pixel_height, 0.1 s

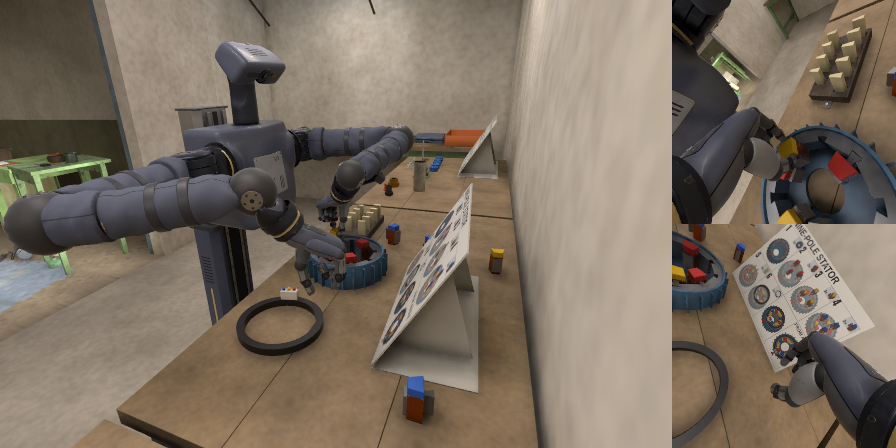R -35 339 568, 0 100 0, 95 0 31, 18, tips 15 24 125, 15 70 126, 6 43 74, -10 40 66, -21 39 60. L -11 396 974, -2 100 4, 46 5 -88, 10, tips 16 -29 124, 15 -65 125, 7 -45 63, -10 -43 56, -22 -42 51. Base. Camera 505, -1 36 93, 100 4 0

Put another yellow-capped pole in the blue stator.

R322284167500500500501t500500500i500500500m500500500r500500500l500500500 L336230107500500500490t502481494i502518494m500500500r500500500l500500500 B500500500
